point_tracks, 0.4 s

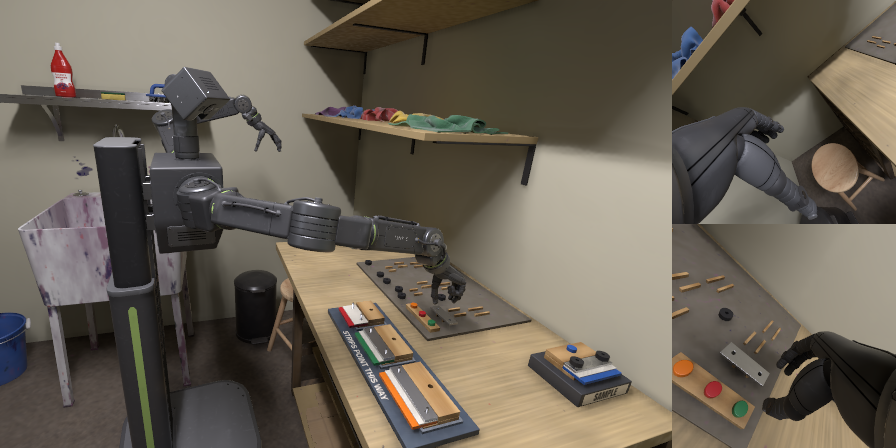R 285 196 938, -5 95 32, 94 -6 33, 38, tips 13 14 105, 20 64 105, 5 64 106, -8 34 56, -18 33 49. L -287 -314 1506, -6 95 31, -92 7 -39, 81, tips 13 10 103, 18 -89 104, 3 -90 105, -11 -90 102, -24 -88 86. Base. Camera 559, 6 -95 -31
0: (450.4, 255.8, 0.900)
1: (434.1, 299.3, 0.929)
2: (452.7, 296.4, 0.948)
3: (0.013, 0.014, 0.105)
4: (0.020, 0.064, 0.105)
5: (0.005, 0.064, 0.106)
6: (-0.008, 0.034, 0.056)
7: (-0.018, 0.033, 0.049)
10: (266.9, 118.7, 1.469)
11: (254.9, 148.2, 1.486)
12: (278.6, 148.4, 1.526)
13: (0.013, 0.010, 0.103)
14: (0.018, -0.089, 0.104)
15: (0.003, -0.090, 0.105)
16: (-0.011, -0.090, 0.102)
17: (-0.024, -0.088, 0.086)
base: (0.000, 0.000, 0.000)

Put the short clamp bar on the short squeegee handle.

0: (450.5, 264.8, 0.961)
1: (435.4, 305.5, 0.989)
2: (453.0, 302.5, 1.008)
3: (0.013, 0.013, 0.105)
5: (0.005, 0.065, 0.106)
6: (-0.009, 0.034, 0.055)
10: (266.9, 118.7, 1.469)
11: (254.9, 148.2, 1.487)
12: (278.6, 148.5, 1.526)
